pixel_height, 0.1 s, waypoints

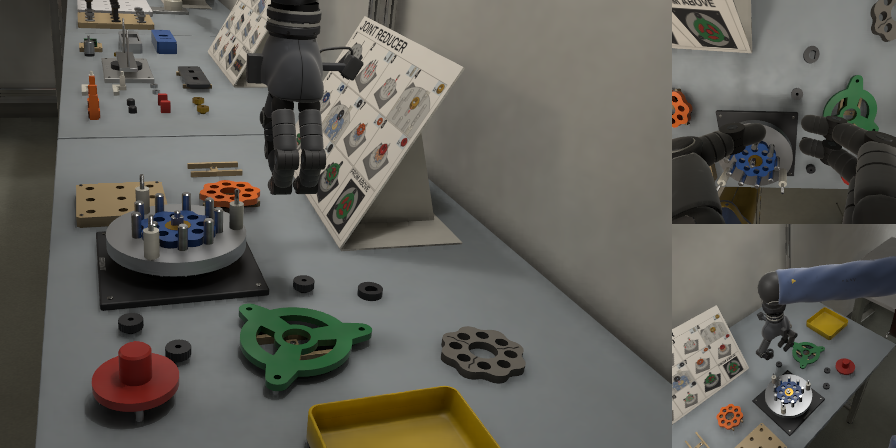R -39 312 808, -1 100 0, 28 0 -96, 40, tips 0 -33 159, 15 29 161, -15 30 160. Base. Camera 450, 3 41 91, 100 -8 0

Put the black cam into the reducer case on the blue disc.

R317201118499496499498t500499503i500497499m500497499 B500500500
